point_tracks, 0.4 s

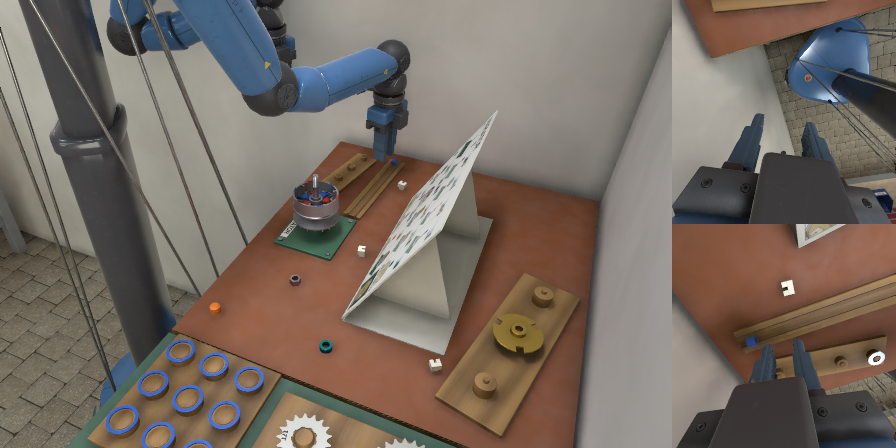R 112 -167 1246, -2 79 61, -61 48 -63, 24. L -140 -308 1244, 0 78 62, -76 41 -51, 49. Base. Camera 704, 1 -79 -62
0: (387.0, 103.6, 1.173)
1: (388.2, 147.7, 1.260)
2: (377.7, 155.1, 1.232)
10: (270.7, 39.1, 1.169)
11: (262.5, 94.8, 1.226)
12: (286.6, 86.5, 1.261)
base: (0.000, 0.000, 0.000)

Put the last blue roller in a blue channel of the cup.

0: (398.7, 105.4, 1.212)
1: (398.1, 147.3, 1.302)
2: (390.6, 155.5, 1.272)
10: (270.6, 39.1, 1.169)
11: (262.4, 94.8, 1.226)
12: (286.5, 86.6, 1.261)
